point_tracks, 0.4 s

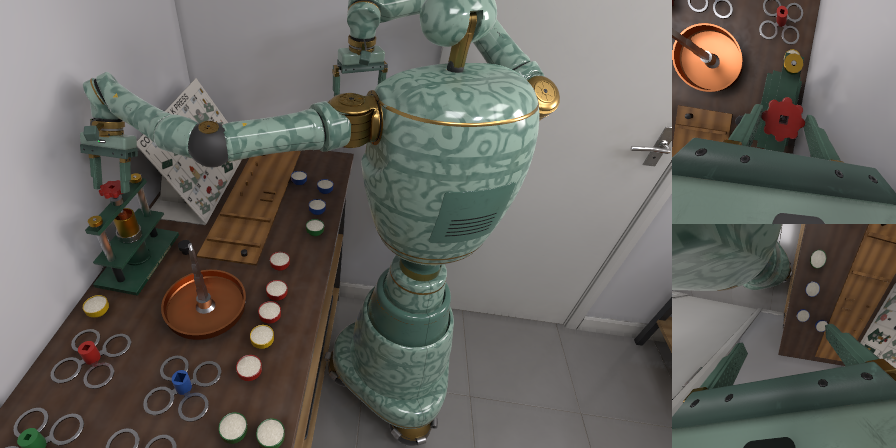R 60 -344 1161, -3 74 67, -96 16 -22, 110. L -528 -90 1021, -10 94 31, -98 -15 11, 58. Base. Camera 892, 4 -74 -67
0: (360.5, 48.9, 1.080)
1: (380.3, 91.9, 1.175)
2: (334.1, 96.8, 1.146)
10: (107.4, 133.1, 0.984)
11: (95.1, 182.3, 1.026)
12: (126.0, 186.9, 1.017)
base: (0.000, 0.000, 0.000)

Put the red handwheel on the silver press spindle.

0: (360.5, 49.1, 1.080)
1: (380.4, 92.0, 1.175)
2: (334.2, 96.9, 1.146)
10: (109.0, 137.3, 0.990)
11: (98.6, 186.3, 1.032)
12: (125.4, 190.3, 1.024)
